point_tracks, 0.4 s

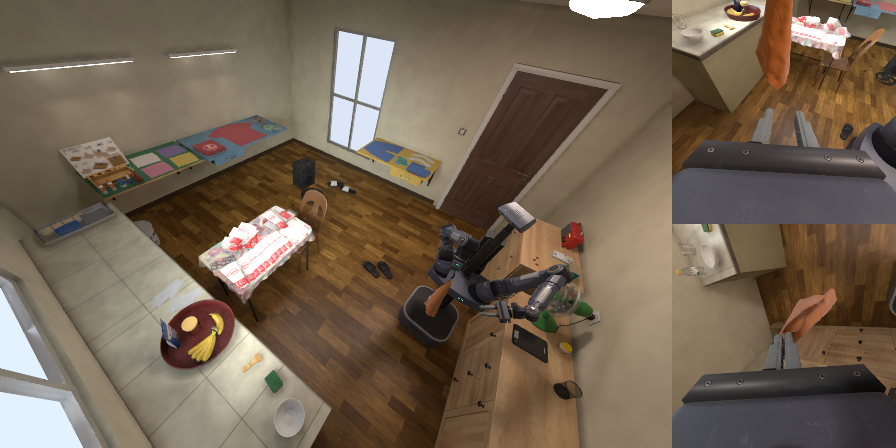R 607 299 1214, -37 89 27, 54 -3 84, 2. L 853 504 1303, -88 12 46, 27 -67 69, 30. Base. Camera 1563, 10 -70 -71
0: (458.5, 259.4, 1.182)
1: (446.7, 278.6, 1.204)
2: (447.2, 277.6, 1.223)
10: (507.1, 311.0, 1.247)
11: (480.9, 305.7, 1.320)
12: (482.4, 313.8, 1.285)
base: (0.000, 0.000, 0.000)

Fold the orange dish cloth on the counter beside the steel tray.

0: (458.3, 259.4, 1.182)
1: (446.6, 278.6, 1.205)
2: (447.0, 277.7, 1.222)
10: (507.0, 311.0, 1.247)
11: (480.7, 305.7, 1.320)
12: (482.3, 313.8, 1.285)
base: (-0.083, -0.024, -0.058)
